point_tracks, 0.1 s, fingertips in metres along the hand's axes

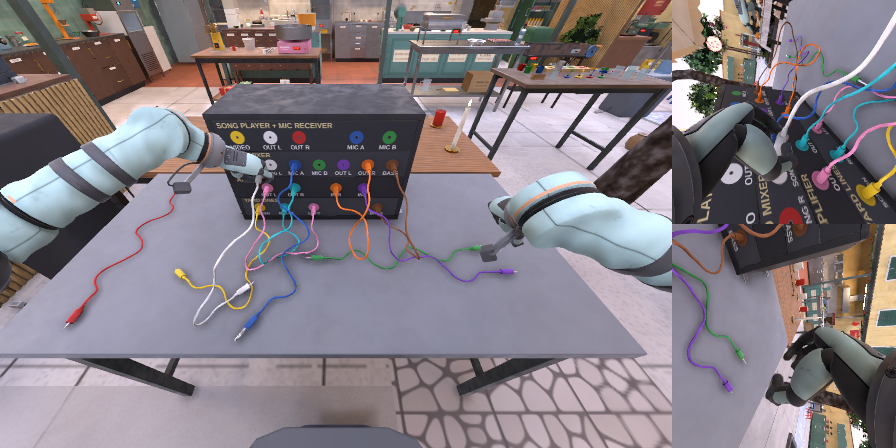R 334 14 441, 53 55 65, -3 -75 66, 14, tips 14 21 91, 14 58 91, 5 37 62. L -181 -103 536, 3 23 97, -100 5 2, 0, tips 14 -31 88, 16 -47 92, 6 -38 53. Base. Head 0 35. Camera 521, 0 -70 -71
0: (501.9, 191.3, 0.363)
1: (509.5, 237.1, 0.430)
2: (500.3, 223.7, 0.452)
3 thumb: (0.014, 0.021, 0.091)
4 index: (0.014, 0.058, 0.091)
5 middle: (0.005, 0.037, 0.062)
10: (236.4, 153.7, 0.419)
11: (255.4, 180.4, 0.537)
12: (263.7, 179.9, 0.536)
13 thumb: (0.014, -0.031, 0.088)
14 index: (0.016, -0.047, 0.092)
15 middle: (0.006, -0.038, 0.053)
base: (0.000, 0.000, 0.000)
head: (0.000, 0.609)

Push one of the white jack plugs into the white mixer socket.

0: (502.0, 191.4, 0.363)
1: (509.7, 237.2, 0.429)
2: (500.4, 223.8, 0.452)
10: (245.0, 150.0, 0.446)
11: (261.8, 175.8, 0.563)
12: (269.6, 175.4, 0.563)
13 thumb: (0.017, -0.047, 0.080)
14 index: (0.019, -0.029, 0.079)
head: (-0.002, 0.608)
